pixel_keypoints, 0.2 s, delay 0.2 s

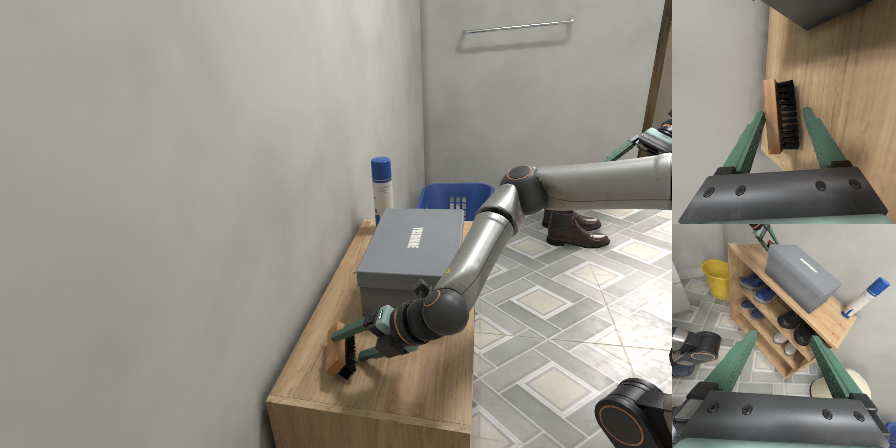R 646 -106 1028, -78 62 6, -41 -59 70, 80. L 28 223 822, -59 41 70, 74 61 27, 56. Camera 586, -11 -90 -42

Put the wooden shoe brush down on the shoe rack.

R821381500 L566654497538696499506661497
